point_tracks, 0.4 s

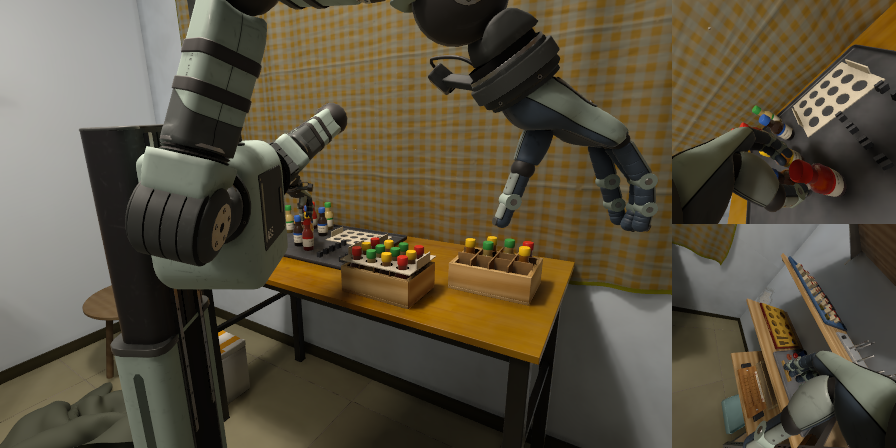R 197 -7 343, 4 96 27, 99 -1 -11, 81, tips 13 -10 103, 18 89 104, 3 90 105, -11 90 102. L -108 -28 1406, 5 96 27, -35 27 -90, 34, tips 13 -16 104, 19 -63 105, 5 -62 105, -8 -34 55. Base. Camera 472, -4 -96 -27
0: (578.0, 68.1, 0.311)
1: (501.1, 215.7, 0.348)
2: (622.7, 214.1, 0.338)
3: (0.013, -0.010, 0.103)
4: (0.018, 0.089, 0.104)
5: (0.003, 0.090, 0.105)
6: (-0.011, 0.090, 0.102)
10: (302.3, 181.9, 1.373)
11: (301.6, 217.1, 1.381)
12: (308.0, 213.2, 1.430)
13: (0.013, -0.016, 0.104)
14: (0.019, -0.063, 0.105)
15: (0.005, -0.062, 0.105)
16: (-0.008, -0.034, 0.055)
base: (0.000, 0.000, 0.000)

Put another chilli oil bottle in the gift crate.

0: (578.0, 68.2, 0.311)
1: (501.2, 215.7, 0.349)
2: (622.8, 214.0, 0.338)
10: (302.9, 185.2, 1.378)
11: (302.1, 220.2, 1.386)
12: (308.5, 216.3, 1.435)
13: (0.012, -0.015, 0.104)
